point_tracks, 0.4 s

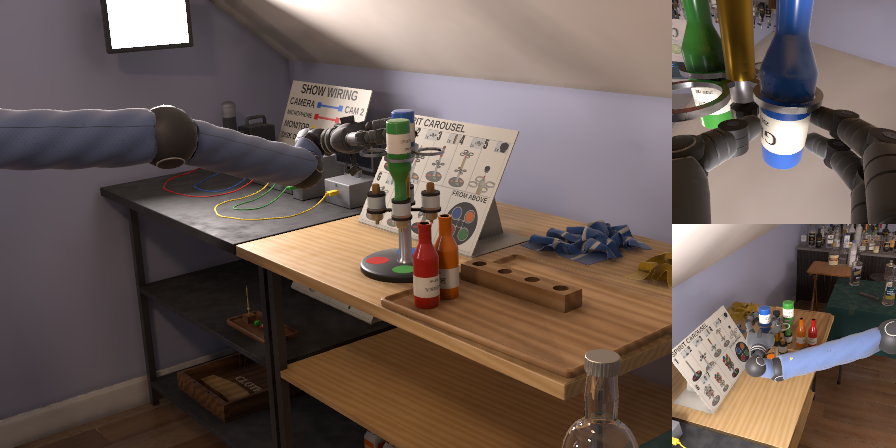R 135 -202 2037, 73 -6 -68, 65 -24 72, 44, tips 0 -34 176, 15 34 178, -15 33 178. Base. Camera 663, -6 -96 -27
0: (355.8, 136.1, 2.118)
1: (388.3, 132.0, 2.014)
2: (406.2, 127.0, 2.061)
3: (0.000, -0.034, 0.176)
4: (0.015, 0.034, 0.178)
5: (-0.015, 0.033, 0.178)
base: (0.000, 0.000, 0.000)

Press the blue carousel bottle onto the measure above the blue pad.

0: (355.7, 135.9, 2.118)
1: (386.7, 132.3, 2.010)
2: (407.6, 126.5, 2.064)
3: (0.000, -0.040, 0.176)
4: (0.015, 0.039, 0.178)
5: (-0.015, 0.038, 0.178)
base: (0.000, 0.000, 0.001)
